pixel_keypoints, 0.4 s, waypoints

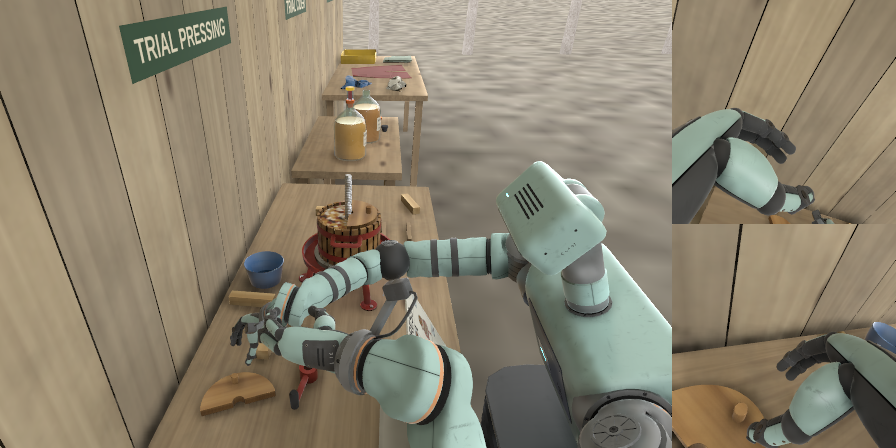R -208 280 983, -33 91 24, -55 -39 74, 56, tips 13 5 104, 20 73 105, 5 73 105. L -52 117 566, -23 -19 95, 97 -13 21, 34, tips 13 -15 105, 20 -62 105, 6 -63 105. Base. Camera 816, -2 -87 -48

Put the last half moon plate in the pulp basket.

R420625504412711501398678506t500500500i500501500m500500500 L475704499t500500500i500500500m500500500 B500500500
